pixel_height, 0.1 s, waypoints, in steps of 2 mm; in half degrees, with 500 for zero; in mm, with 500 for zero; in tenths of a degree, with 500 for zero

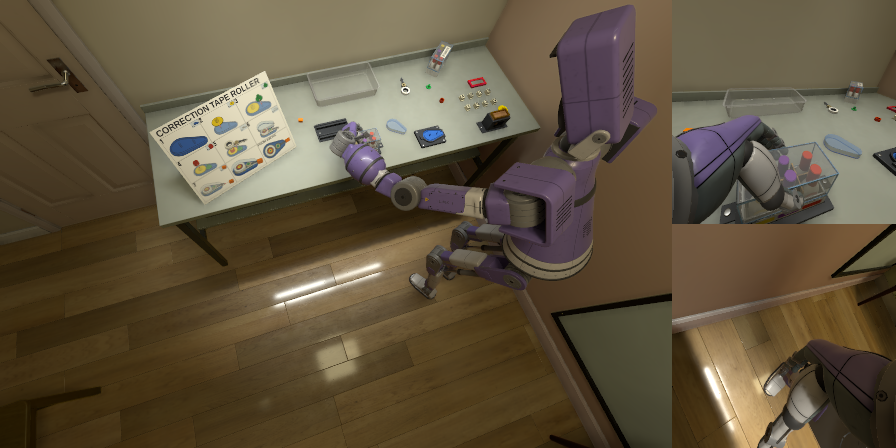R 835 1507 650, -46 86 23, 58 49 -65, 96, tips 15 -12 123, 21 106 124, 4 106 125, -13 107 122. L 163 1040 795, 58 79 17, 28 0 -96, 56, tips 17 -9 124, 21 -80 126, 4 -80 125, -12 -79 121. Base. Camera 1917, 5 93 37, 100 -5 0

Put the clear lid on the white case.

R476219205500500500500t500500500m500500500r500500500 L362138438500499500503t500501500i500498500m500497500r500497500 B500500500
